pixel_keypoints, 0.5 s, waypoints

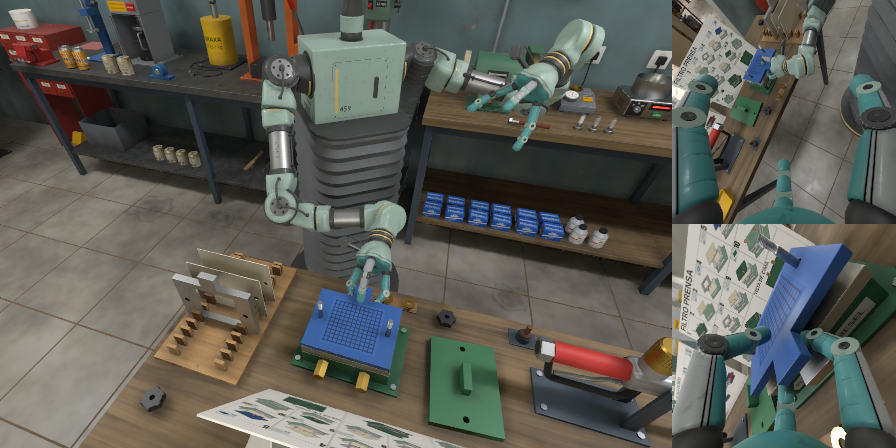R 60 178 795, -32 83 -46, 14 52 84, 25, tips 0 -24 145, 14 11 145, -14 12 145. L 379 -241 801, -70 71 11, -48 -58 66, 142, tips 0 82 147, 71 -41 147, -71 -41 147. Base. Camera 747, 0 -75 -66

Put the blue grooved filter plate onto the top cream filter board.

R540540522525596506528614540t500495501i520507502m477507501 L700286500 B500500500
